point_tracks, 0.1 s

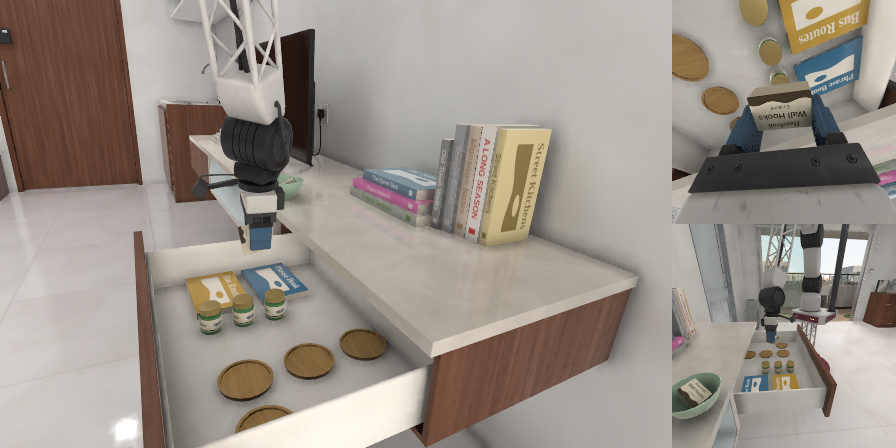R -153 20 738, -10 87 48, -33 -49 81, 58. Camera 465, 5 -94 -33
0: (256.6, 175.6, 0.681)
1: (259.9, 243.8, 0.707)
2: (253.4, 223.2, 0.770)

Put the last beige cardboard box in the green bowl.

0: (266.0, 160.8, 0.712)
1: (271.4, 224.3, 0.750)
2: (266.9, 206.2, 0.806)
